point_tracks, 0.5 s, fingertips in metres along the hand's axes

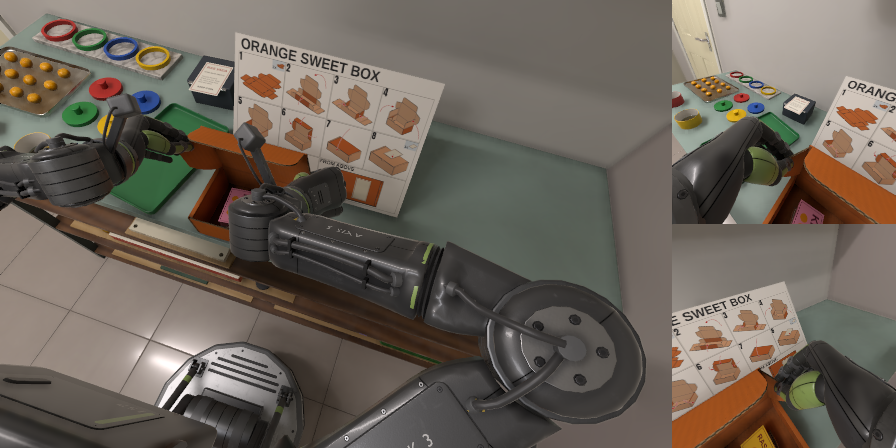R -45 -80 563, -26 -21 94, 94 -28 20, 0, tips 16 43 123, 21 55 126, 4 55 125, -12 54 120, -27 51 110. L -279 -146 581, 48 0 88, 60 73 -32, 0, tips 16 -43 123, 21 -55 126, 5 -55 125, -12 -58 120, -28 -51 109. Base. Camera 1510, 6 -46 -89
0: (325.5, 185.0, 0.450)
1: (304.6, 180.0, 0.561)
2: (315.2, 177.2, 0.565)
3 thumb: (0.016, 0.043, 0.123)
4 index: (0.021, 0.055, 0.126)
5 middle: (0.004, 0.055, 0.125)
6 ring: (-0.012, 0.054, 0.120)
7 little: (-0.027, 0.051, 0.110)
10: (113.4, 126.6, 0.475)
11: (186.9, 147.6, 0.577)
12: (182.2, 140.5, 0.584)
13 thumb: (0.016, -0.043, 0.123)
14 index: (0.021, -0.055, 0.126)
15 middle: (0.005, -0.055, 0.125)
16 ring: (-0.012, -0.058, 0.120)
17 little: (-0.028, -0.051, 0.109)
base: (0.000, 0.000, 0.000)

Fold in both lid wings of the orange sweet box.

0: (319.3, 185.5, 0.451)
1: (300.2, 180.8, 0.563)
2: (310.9, 178.3, 0.567)
3 thumb: (0.019, 0.071, 0.107)
4 index: (0.020, 0.033, 0.115)
5 middle: (0.005, 0.046, 0.120)
10: (117.5, 129.2, 0.474)
11: (190.0, 149.6, 0.577)
12: (184.8, 142.6, 0.584)
13 thumb: (0.021, -0.072, 0.107)
14 index: (0.019, -0.033, 0.115)
15 middle: (0.005, -0.045, 0.119)
